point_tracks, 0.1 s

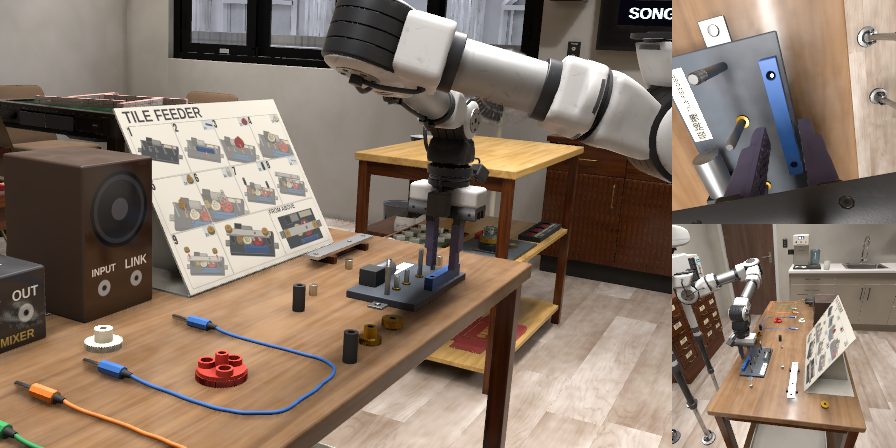R 169 57 1259, -5 97 22, 87 15 -47, 27. Base. Camera 373, 5 -97 -22
0: (447.6, 184.2, 1.233)
1: (427.8, 256.3, 1.270)
2: (455.4, 261.4, 1.248)
base: (0.000, 0.000, 0.000)

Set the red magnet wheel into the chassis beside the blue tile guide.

0: (434.6, 165.0, 1.192)
1: (414.3, 240.2, 1.229)
2: (442.9, 245.0, 1.207)
